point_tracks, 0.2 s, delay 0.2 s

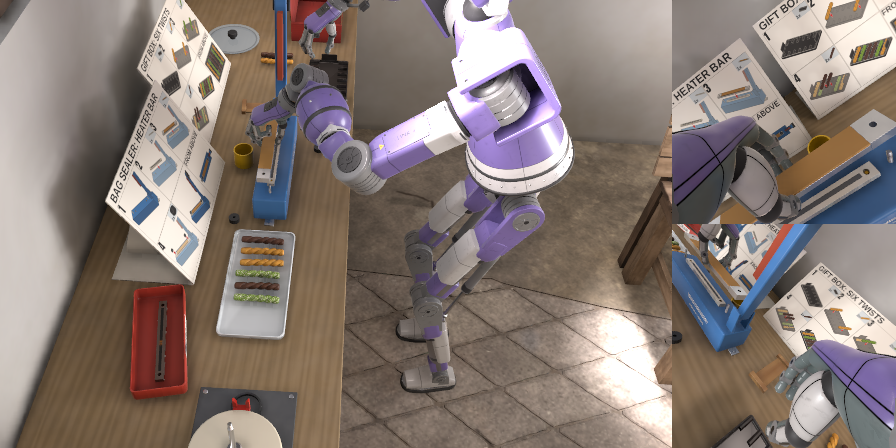R -48 -498 1965, -4 68 73, -92 26 -28, 34, tips 16 22 124, 24 71 125, 6 71 125, -10 40 66. L -172 -215 1733, -3 68 73, 100 5 -1, 28, tips 15 -24 124, 23 -67 125, 6 -68 125, -10 -41 60. Base. Camera 2032, 4 -68 -74
0: (319.0, 12.3, 1.877)
1: (326.9, 48.3, 1.973)
2: (309.6, 51.7, 1.958)
3: (0.016, 0.022, 0.124)
4: (0.024, 0.071, 0.125)
5: (0.006, 0.071, 0.125)
6: (-0.010, 0.040, 0.066)
10: (265.3, 99.9, 1.645)
11: (276.9, 138.8, 1.733)
12: (257.9, 137.8, 1.733)
13: (0.015, -0.024, 0.124)
14: (0.023, -0.067, 0.125)
15: (0.006, -0.068, 0.125)
16: (-0.010, -0.041, 0.060)
base: (0.000, 0.000, 0.000)

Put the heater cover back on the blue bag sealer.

0: (319.0, 12.3, 1.877)
1: (326.9, 48.3, 1.973)
2: (309.5, 51.7, 1.958)
3: (0.015, 0.022, 0.124)
4: (0.024, 0.070, 0.125)
10: (271.8, 104.8, 1.660)
11: (279.5, 143.6, 1.746)
12: (266.3, 142.8, 1.746)
13: (0.016, -0.031, 0.123)
14: (0.023, -0.064, 0.125)
15: (0.007, -0.064, 0.124)
